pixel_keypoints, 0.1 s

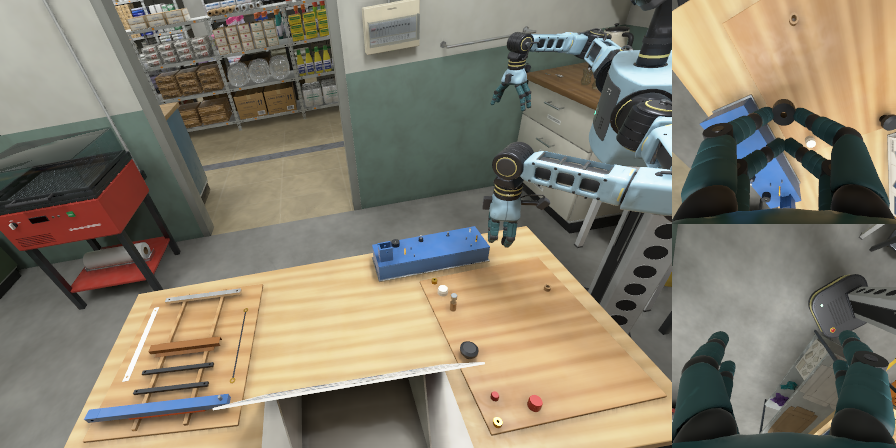R 704 -487 1371, 15 79 59, 57 42 -70, 112, tips 19 -66 131, 19 66 131, -19 66 131, -19 -66 131. L 420 36 876, 14 79 59, -29 60 -74, 18, tips 18 16 130, 19 -18 131, -19 -5 127, -19 7 127. Base. Camera 770, -14 -79 -60

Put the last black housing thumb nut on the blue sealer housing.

R677272500i500500500 L651445572645504574644496560t500486495i500523490m500509495r500490495 B500500500
